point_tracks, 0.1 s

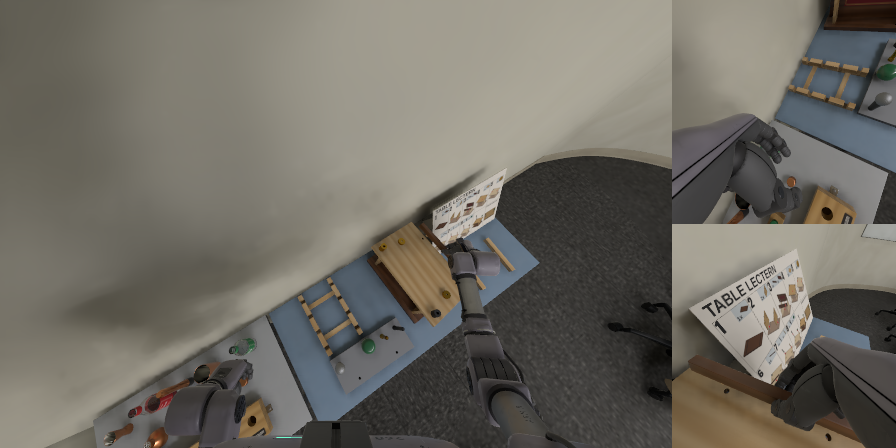R 447 104 907, -42 20 89, 79 -40 46, 10, tips 15 33 124, 21 58 126, 5 58 125, -12 42 56, -28 39 51. L -263 465 639, 3 82 57, 1 57 -82, 42, tips 15 -19 124, 23 -75 126, 5 -75 125, -11 -40 66, -27 -37 59. Base. Head 0 67. Camera 1074, 0 -39 -92
0: (474.1, 245.5, 0.800)
1: (443.3, 250.4, 0.900)
2: (447.5, 247.0, 0.914)
3: (0.015, 0.033, 0.124)
4: (0.021, 0.058, 0.126)
5: (0.005, 0.058, 0.125)
6: (-0.012, 0.042, 0.056)
7: (-0.028, 0.039, 0.051)
10: (230.2, 367.2, 0.570)
11: (239.2, 399.5, 0.613)
12: (246.2, 374.0, 0.664)
13: (0.015, -0.019, 0.124)
14: (0.023, -0.075, 0.126)
15: (0.005, -0.075, 0.125)
16: (-0.011, -0.040, 0.066)
17: (-0.027, -0.037, 0.059)
base: (0.000, 0.000, 0.000)
head: (0.000, 1.169)

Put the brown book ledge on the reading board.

0: (471.0, 247.1, 0.814)
1: (441.8, 251.1, 0.916)
2: (444.6, 248.9, 0.925)
3: (0.018, 0.055, 0.116)
4: (0.020, 0.043, 0.120)
5: (0.005, 0.049, 0.120)
7: (-0.027, 0.039, 0.051)
10: (230.1, 367.5, 0.570)
11: (239.1, 399.8, 0.613)
12: (246.2, 374.4, 0.664)
14: (0.023, -0.076, 0.126)
15: (0.005, -0.076, 0.126)
head: (0.002, 1.169)
